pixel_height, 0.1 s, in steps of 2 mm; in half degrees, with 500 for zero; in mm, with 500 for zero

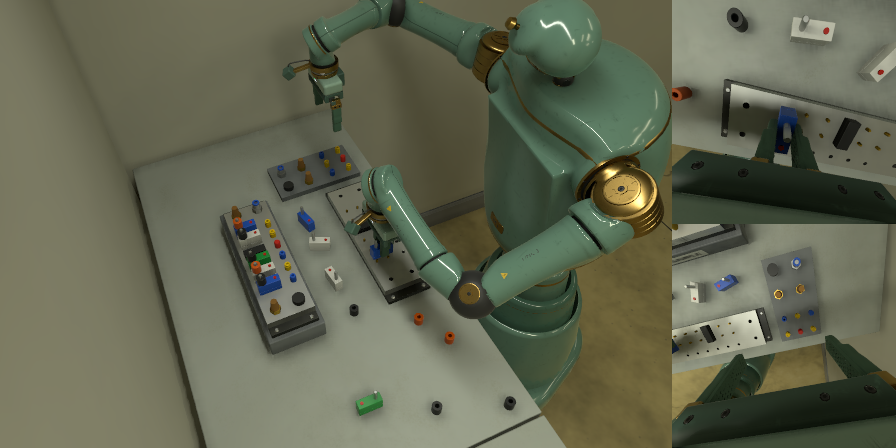R -69 888 1148, 0 100 0, -39 0 92, 110. L 52 1044 834, 0 100 0, -40 0 91, 19. Camera 1920, -4 75 66, 100 5 0

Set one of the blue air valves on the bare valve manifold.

R327112516 L380249434500501500481
